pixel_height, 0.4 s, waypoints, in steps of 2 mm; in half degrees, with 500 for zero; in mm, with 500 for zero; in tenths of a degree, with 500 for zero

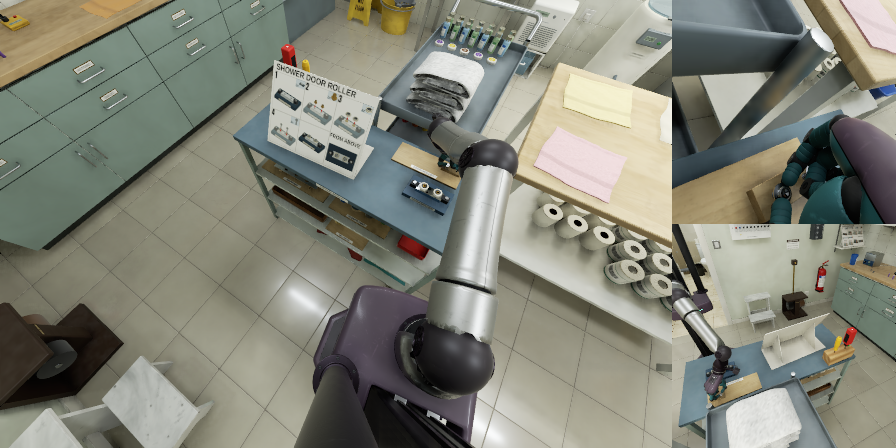R 443 774 631, 0 100 0, 100 0 6, 4, tips 18 32 106, 18 59 107, 6 43 73, -10 41 64, -21 39 58. Base. Camera 1580, 0 90 44, 100 0 0

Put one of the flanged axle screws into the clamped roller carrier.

R448164411500500500496t501504499i501497499m500500496r499500496l500500496
